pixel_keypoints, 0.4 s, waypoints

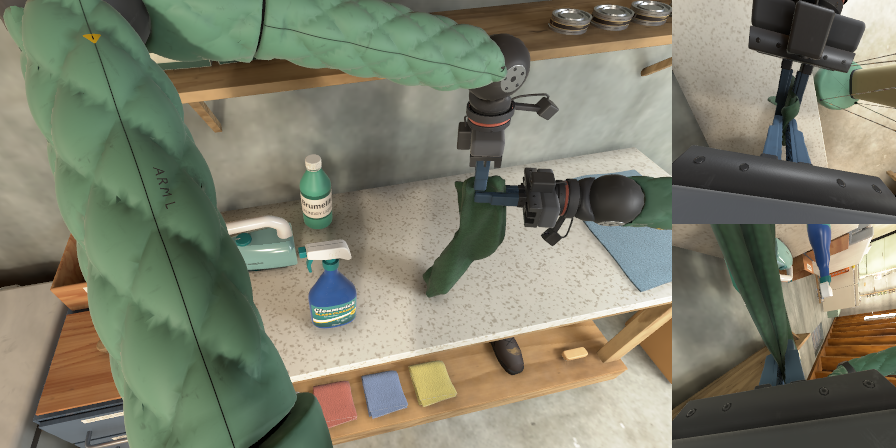R 272 -56 706, -95 -8 29, -25 71 -65, 5. L 262 -78 684, 17 69 70, -26 72 -64, 7. Base. Camera 804, -2 -68 -73

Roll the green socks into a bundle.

R715459500643448498643459503 L651345497642450479643417514 B500500500
